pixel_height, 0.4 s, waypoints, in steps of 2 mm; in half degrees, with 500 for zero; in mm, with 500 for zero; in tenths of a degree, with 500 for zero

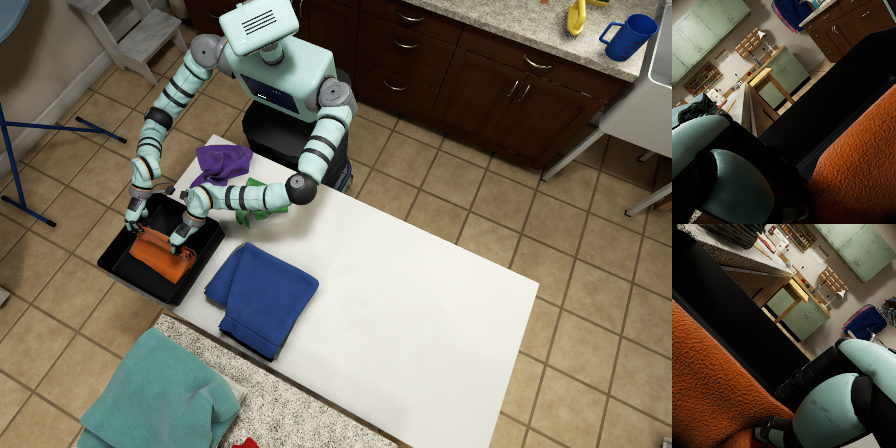R -606 1131 435, -11 94 -31, -41 -33 -85, 4, tips 14 27 105, 19 43 106, 5 44 105. L -475 1129 370, -26 94 -23, 48 33 81, 4, tips 11 -28 105, 19 -42 106, 6 -45 105. Base. Camera 2014, 1 93 37, 100 -1 0

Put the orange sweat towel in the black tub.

R153223422517500492496t504540477i495471483m499487492 L190242423517500490496t507461477i494529482m499514492
